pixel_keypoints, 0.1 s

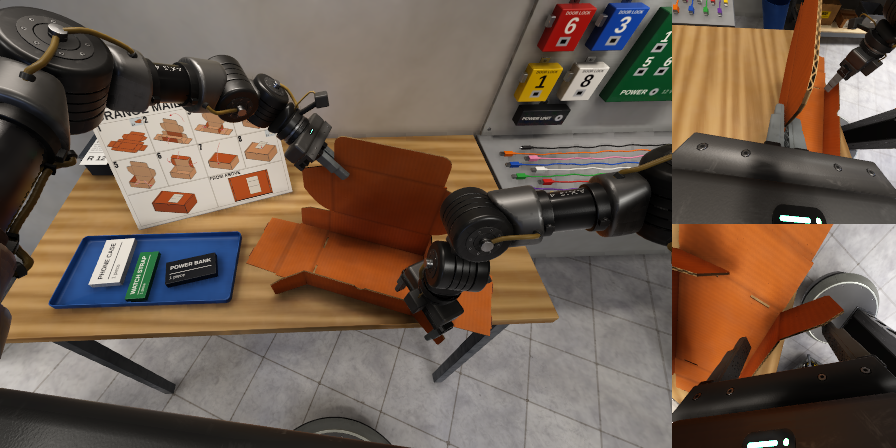R 162 175 660, -9 54 84, 45 77 -45, 100. L 15 -110 685, 73 57 37, -30 76 -58, 3. Base. Head 7 53. Camera 696, 0 -61 -79

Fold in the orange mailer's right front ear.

R596599530559595521596667530 L463369511505429512507423507
